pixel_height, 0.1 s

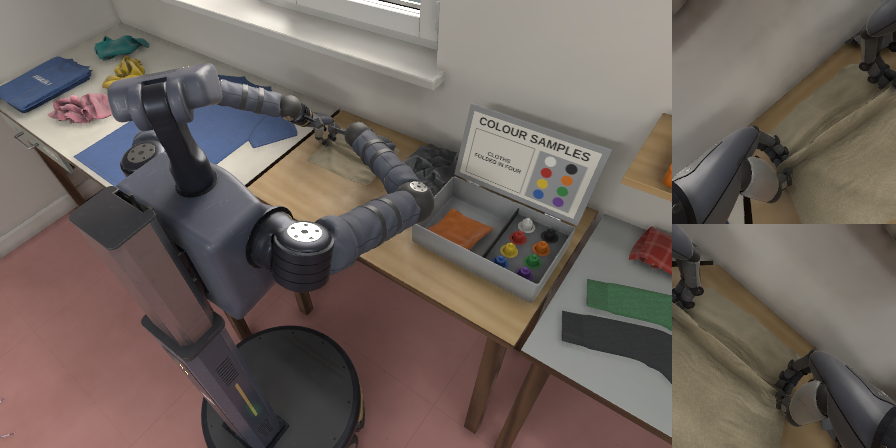R 18 993 1119, -1 100 1, 59 -1 81, 0, tips 16 44 120, 23 60 123, 6 59 123, -10 40 62, -21 39 56. L -143 994 1247, 2 100 -1, -69 1 -72, 1, tips 16 -44 120, 23 -61 123, 6 -59 123, -10 -40 62, -21 -39 56. Base. Camera 1006, -8 75 66, 99 11 0

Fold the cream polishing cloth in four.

R376163013500500500499t500508497i499495499m499497499r500500497l501501499 L326142012500500500499t501493498i500504499m500503499r500500497l500499498 B500500500
